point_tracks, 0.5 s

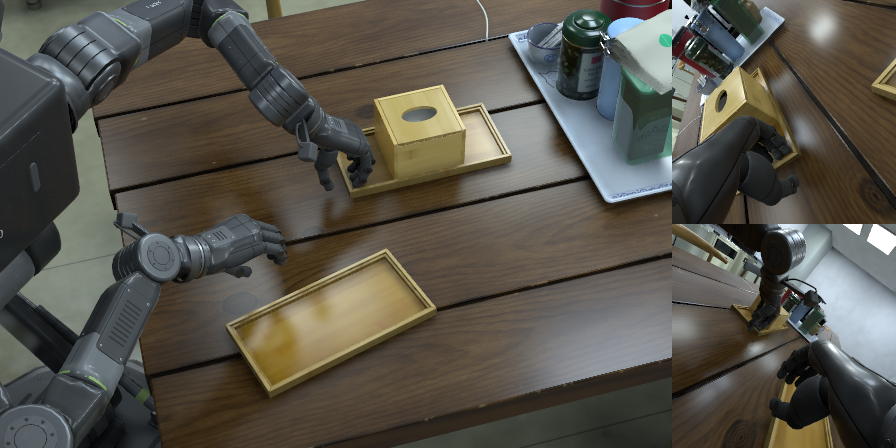R -120 53 1658, 35 43 83, 69 -72 8, 27, tips 15 26 124, 21 69 125, 4 69 125, -12 70 122, -28 72 109. L 11 -70 1840, -4 67 74, -96 17 -21, 30, tips 15 -25 124, 21 -70 125, 4 -70 125, -12 -70 121, -28 -72 109. Camera 2077, -5 -68 -73
0: (218.8, 224.1, 1.558)
1: (242.9, 270.4, 1.657)
2: (265.2, 247.3, 1.660)
3: (0.015, 0.026, 0.124)
4: (0.021, 0.069, 0.125)
5: (0.004, 0.069, 0.125)
6: (-0.012, 0.070, 0.122)
7: (-0.028, 0.072, 0.109)
10: (345.1, 127.2, 1.751)
11: (327.0, 183.1, 1.835)
12: (356.0, 178.1, 1.845)
13: (0.015, -0.025, 0.124)
14: (0.021, -0.070, 0.125)
15: (0.004, -0.070, 0.125)
16: (-0.012, -0.070, 0.121)
17: (-0.028, -0.072, 0.109)

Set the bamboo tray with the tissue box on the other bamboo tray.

0: (218.9, 224.4, 1.558)
1: (242.3, 271.2, 1.656)
2: (265.7, 247.0, 1.660)
3: (0.015, 0.024, 0.124)
4: (0.021, 0.069, 0.126)
5: (0.004, 0.069, 0.126)
10: (337.3, 148.3, 1.719)
11: (319.8, 206.0, 1.800)
12: (348.0, 198.7, 1.814)
14: (0.021, -0.069, 0.125)
15: (0.004, -0.069, 0.125)
16: (-0.012, -0.071, 0.122)
17: (-0.027, -0.073, 0.109)
